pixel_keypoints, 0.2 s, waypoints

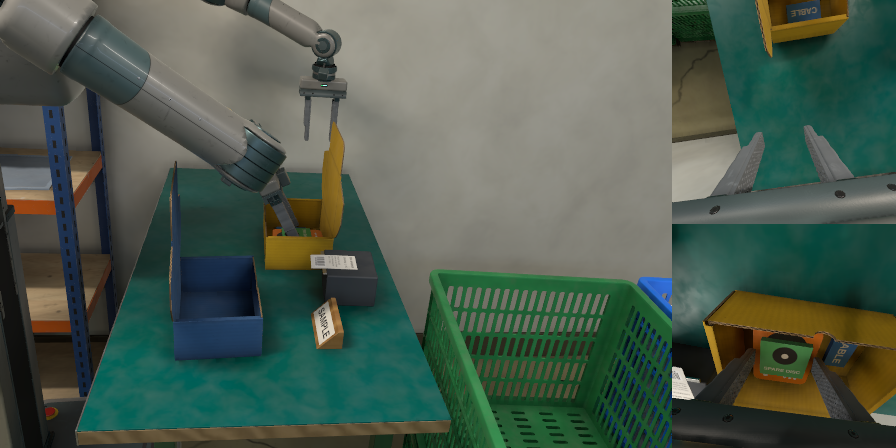R -103 17 1425, 37 81 45, -13 -43 89, 85. L -49 -253 1671, -9 90 43, -99 -3 -15, 60. Base. Camera 695, 9 -90 -43

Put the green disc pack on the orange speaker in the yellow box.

R437444498459519498456491498 L485306499468368498496370498 B499499500
